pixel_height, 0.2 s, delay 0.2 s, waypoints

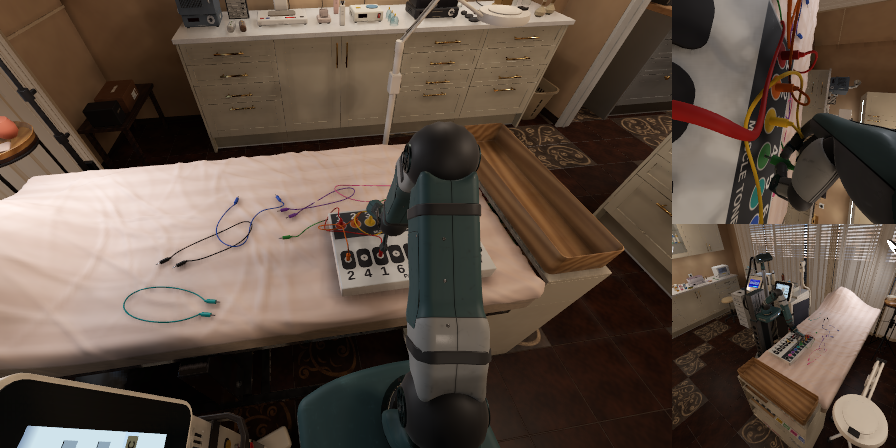R 171 726 677, 53 69 49, -70 3 72, 1, tips 17 34 107, 18 56 109, 7 45 63. Base. Head -12 49. Camera 798, 0 75 66, 100 0 0

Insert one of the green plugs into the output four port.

R385214073501502504499t500507497i501493496m500500500 B500500500 E500497
